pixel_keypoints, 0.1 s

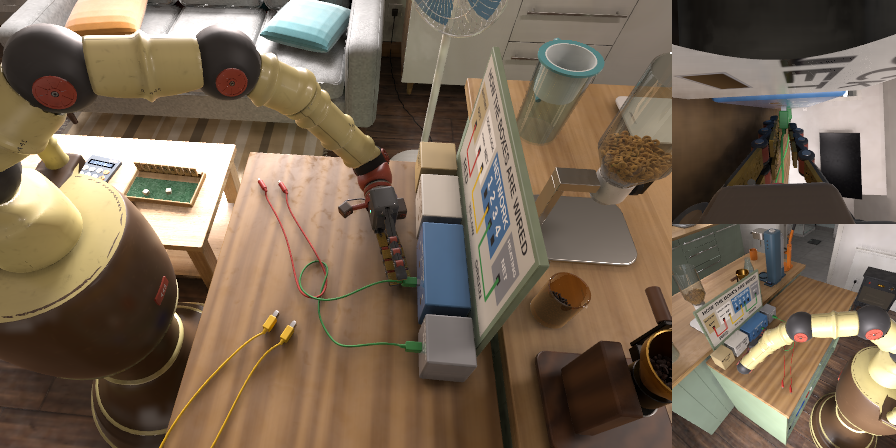R 124 96 824, 16 85 -50, -2 -51 -86, 13. Base. Camera 768, -1 -58 -81

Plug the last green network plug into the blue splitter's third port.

R552494499565574493566568506 B500500500
